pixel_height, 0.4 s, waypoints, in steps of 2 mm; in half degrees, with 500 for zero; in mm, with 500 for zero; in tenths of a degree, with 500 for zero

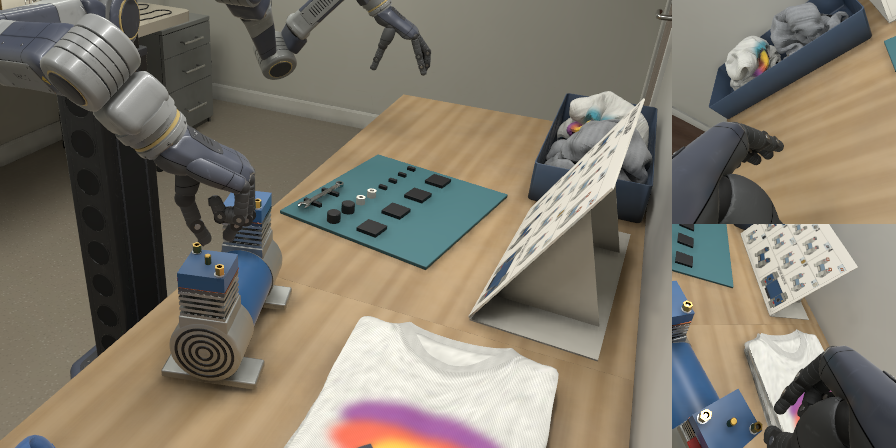R -116 393 676, 0 100 0, 94 0 33, 5, tips 16 31 124, 16 59 125, 6 43 74, -10 41 66, -21 39 59. L 170 450 1582, 0 100 0, -99 0 15, 96, tips 15 12 123, 21 -106 124, 4 -106 125, -13 -107 122, -28 -104 102. Base. Camera 1425, 2 49 87, 100 -5 0

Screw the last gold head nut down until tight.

R217239511500511500501t500501500i498503500m500500501r500500500l500500501 L398067487 B500500500
